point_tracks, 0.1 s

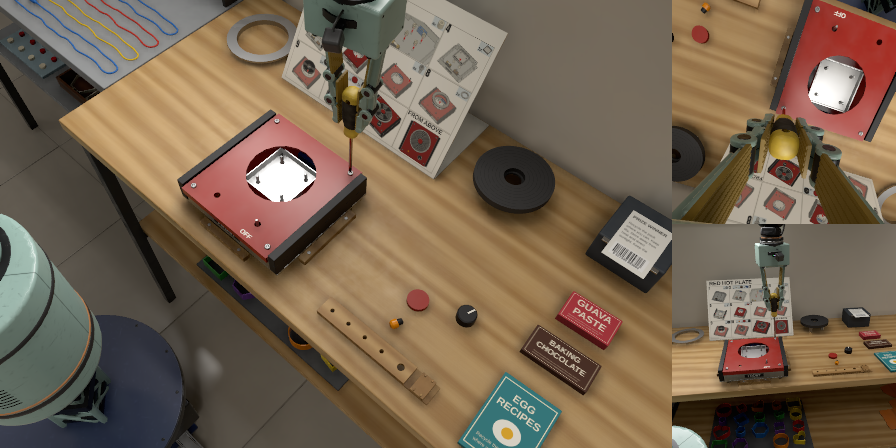R 26 -183 985, 0 54 84, -85 -44 29, 30. Base. Camera 947, 0 -55 -84
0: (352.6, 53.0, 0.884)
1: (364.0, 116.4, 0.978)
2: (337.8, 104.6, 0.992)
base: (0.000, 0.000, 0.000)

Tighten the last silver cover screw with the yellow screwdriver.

0: (352.6, 52.7, 0.884)
1: (362.9, 112.1, 0.982)
2: (338.8, 108.3, 0.987)
